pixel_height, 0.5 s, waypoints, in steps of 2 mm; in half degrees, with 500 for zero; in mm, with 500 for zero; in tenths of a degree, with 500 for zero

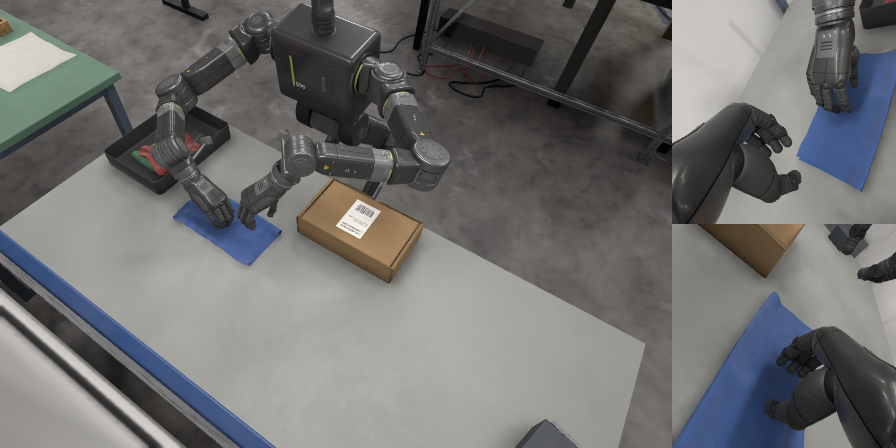R -297 1012 772, 3 100 -3, 82 -4 -57, 44, tips 14 17 125, 22 77 127, 3 76 126, -13 76 122, -28 78 111. L -161 891 682, 0 100 1, 96 0 28, 30, tips 15 -24 124, 21 -69 125, 4 -70 126, -12 -70 121, -27 -72 109. Base. Camera 1883, 2 80 59, 100 -3 0

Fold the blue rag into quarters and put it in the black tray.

R221214437501500501508t501496500i498503499m501504499r500505500l501505499 L260214496500500500499t500500500i499500501m500500500r500501500l499500500
